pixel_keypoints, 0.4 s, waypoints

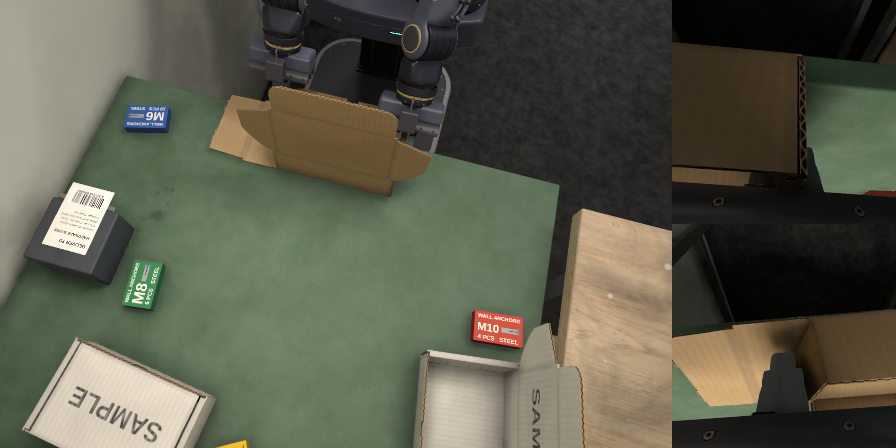R -107 -224 936, -12 69 71, 96 26 -9, 0. L 114 -115 908, -16 82 55, 96 25 -9, 9. Base. Camera 1629, 1 -35 -93

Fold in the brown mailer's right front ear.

R471270475467337499476341499 L576316503564409502553405502 B500500500
